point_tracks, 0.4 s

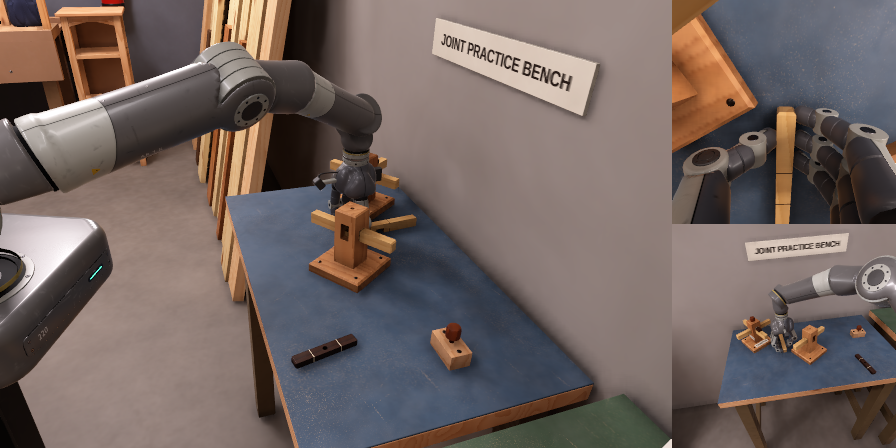R 42 10 1203, -2 87 50, -36 -47 80, 15, tips 0 -18 174, 30 19 177, 0 20 177, -30 20 177. Camera 631, 2 -87 -50
0: (353.9, 182.5, 1.143)
1: (355.0, 230.7, 1.189)
2: (349.5, 223.9, 1.217)
3: (0.000, -0.018, 0.174)
4: (0.030, 0.019, 0.177)
5: (0.000, 0.020, 0.177)
6: (-0.030, 0.020, 0.177)

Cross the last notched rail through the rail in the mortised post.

0: (354.8, 162.2, 1.117)
1: (354.7, 210.9, 1.169)
2: (351.3, 207.1, 1.185)
3: (0.000, -0.001, 0.167)
4: (0.030, 0.009, 0.174)
5: (0.000, 0.011, 0.174)
6: (-0.030, 0.009, 0.173)
